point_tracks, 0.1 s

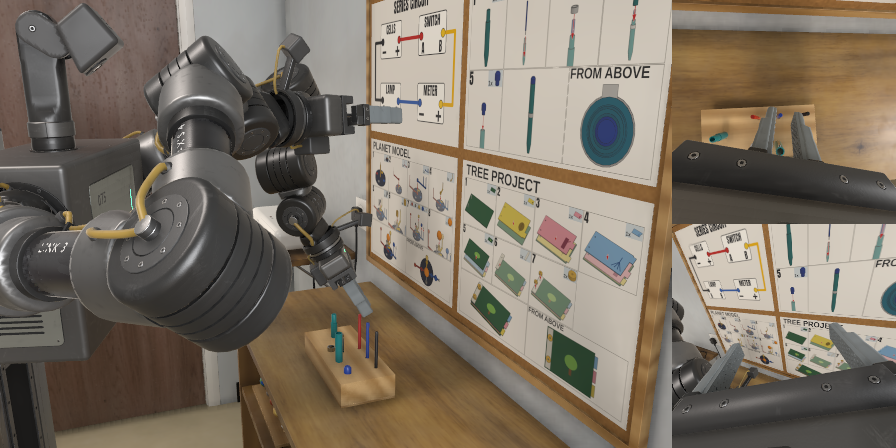R 32 -144 796, 69 -12 72, 73 3 -69, 110. L 50 146 1030, 52 82 25, 7 24 -97, 20. Camera 540, -1 -97 -24
0: (294.6, 117.6, 0.710)
1: (324.9, 122.9, 0.841)
2: (395.8, 114.3, 0.751)
10: (327.6, 250.6, 1.000)
11: (364.1, 308.9, 1.010)
12: (361.4, 300.3, 1.049)

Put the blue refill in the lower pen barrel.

0: (294.8, 117.7, 0.710)
1: (325.0, 123.0, 0.841)
2: (395.9, 114.4, 0.751)
10: (331.2, 263.3, 1.006)
11: (367.6, 321.2, 1.015)
12: (364.8, 312.2, 1.055)
